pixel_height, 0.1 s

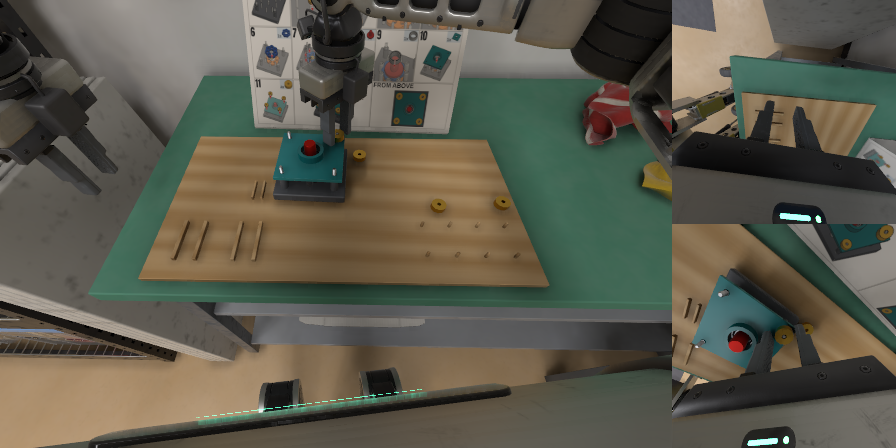R 2 312 405, -1 100 0, 68 0 73, 31. L -313 265 255, 0 100 0, 14 0 99, 28. Base. Head -6 56. Camera 391, 0 83 56, 100 0 0

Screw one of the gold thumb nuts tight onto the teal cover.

R336131079500495500473 L095174127500500500499 B500500500
